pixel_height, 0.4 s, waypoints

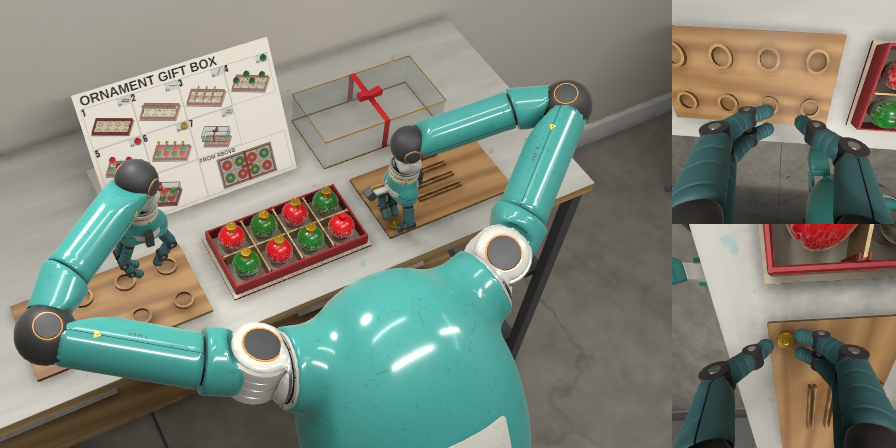R 203 1507 1202, -1 100 2, -47 -2 88, 23, tips 0 -20 146, 12 19 146, -12 20 147. L -280 1410 1001, -4 100 -1, 88 4 47, 23, tips 0 21 145, 12 -19 146, -12 -19 147. Base. Camera 1543, 4 79 62, 100 -5 0

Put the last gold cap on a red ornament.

R394222024500500500491t500505500i500496500m500495500 L146262132t500500500i500500500m500500500 B500500500
